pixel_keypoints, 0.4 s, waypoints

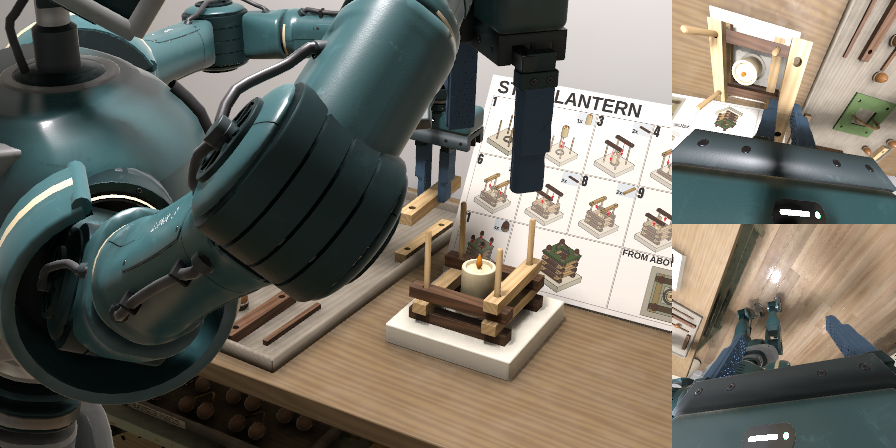R 109 -58 783, 1 90 44, 26 42 -87, 110. L 130 -46 1479, 0 90 44, -85 -24 48, 19. Base. Camera 799, -1 -90 -44

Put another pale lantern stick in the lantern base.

R663130500 L613328495603453492616458498 B500500500
